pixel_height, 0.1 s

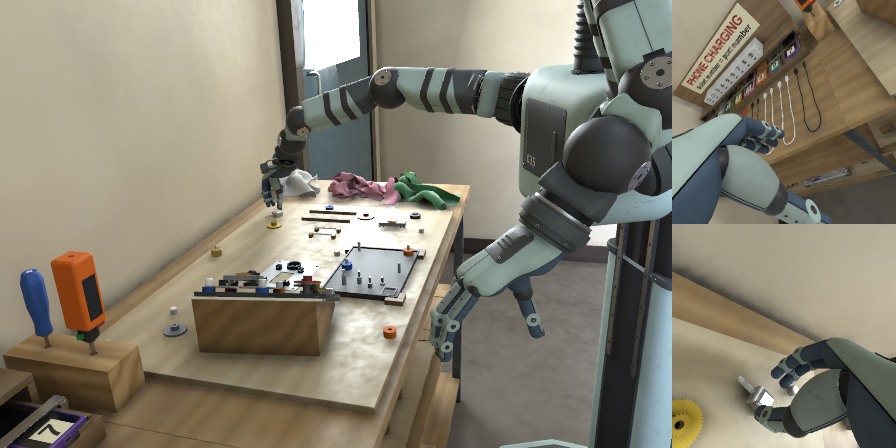R -190 478 1470, 2 100 -4, -60 4 80, 29, tips 12 18 105, 20 60 106, 5 60 105, -8 33 55. L 133 313 505, 1 100 1, 99 -1 12, 81, tips 13 10 103, 18 -89 104, 3 -89 105, -11 -90 102. Base. Camera 527, -2 35 94, 100 6 0

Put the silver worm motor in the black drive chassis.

R275203046500499500502t500499500i500501500m500501500r500500499 L487334214 B500500500
